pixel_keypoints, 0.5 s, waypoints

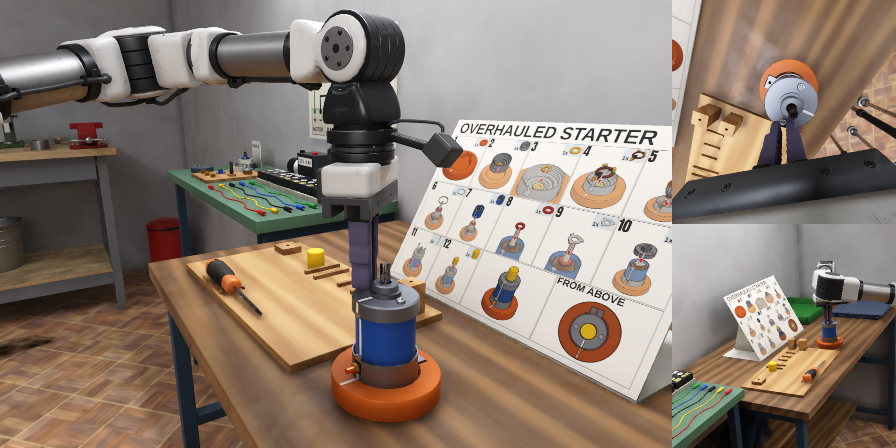R 30 53 492, 3 97 25, -35 24 -91, 8. Camera 298, -2 -97 -25

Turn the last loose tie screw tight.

R531403507540570488523573526
